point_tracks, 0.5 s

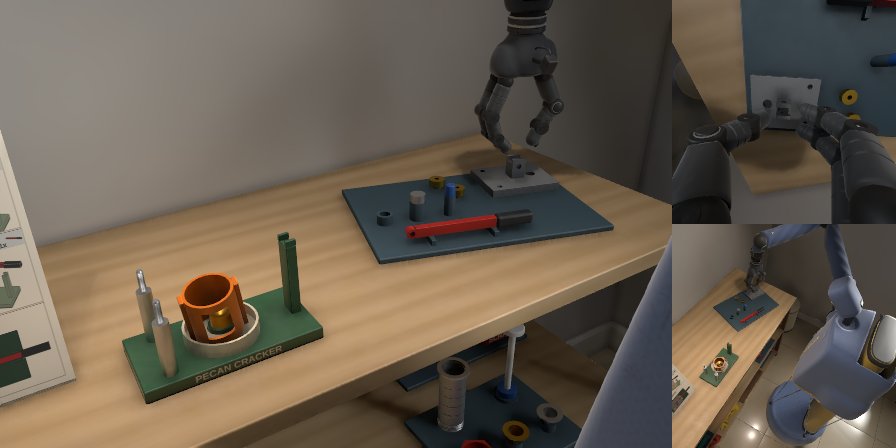R 316 -152 1095, 5 89 46, -98 14 -16, 35, tips 0 -30 176, 15 28 178, -15 28 178. Camera 481, -4 -89 -46
0: (522.0, 66.7, 1.040)
1: (531.0, 133.8, 1.099)
2: (501.4, 137.6, 1.091)
3: (0.000, -0.030, 0.176)
4: (0.015, 0.028, 0.178)
5: (-0.015, 0.028, 0.178)

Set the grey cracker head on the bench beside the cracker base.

0: (520.9, 75.9, 1.047)
1: (530.0, 142.1, 1.106)
2: (500.4, 145.9, 1.098)
3: (0.000, -0.031, 0.177)
